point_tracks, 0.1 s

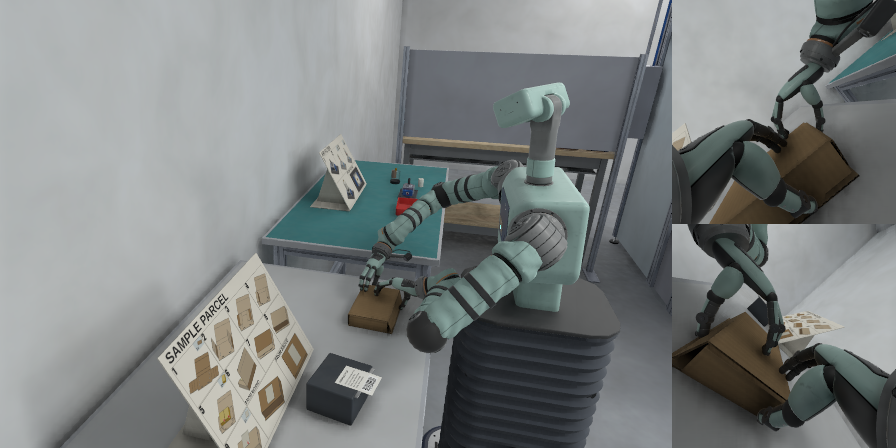R 103 199 1483, -26 96 -1, -46 -13 -88, 50, tips 13 8 105, 18 71 105, 3 71 105. L 159 225 1430, -42 67 61, 83 56 -4, 69, tips 13 4 104, 18 -78 106, 4 -78 105. Base. Camera 787, 2 -92 -38
0: (378.0, 249.7, 1.484)
1: (372.3, 287.0, 1.514)
2: (363.3, 286.7, 1.452)
3: (0.013, 0.008, 0.105)
4: (0.018, 0.071, 0.105)
5: (0.003, 0.071, 0.105)
10: (408.7, 273.5, 1.357)
11: (400.3, 306.3, 1.428)
12: (375.7, 289.4, 1.432)
13: (0.013, 0.004, 0.104)
14: (0.018, -0.078, 0.106)
15: (0.004, -0.078, 0.105)
base: (0.000, 0.000, 0.000)

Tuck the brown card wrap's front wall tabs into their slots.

0: (377.2, 252.5, 1.486)
1: (371.5, 289.5, 1.512)
2: (364.3, 289.9, 1.464)
4: (0.018, 0.070, 0.105)
5: (0.004, 0.055, 0.104)
10: (407.2, 272.9, 1.358)
11: (396.7, 304.3, 1.429)
12: (376.1, 290.1, 1.432)
13: (0.012, -0.002, 0.105)
14: (0.017, -0.078, 0.106)
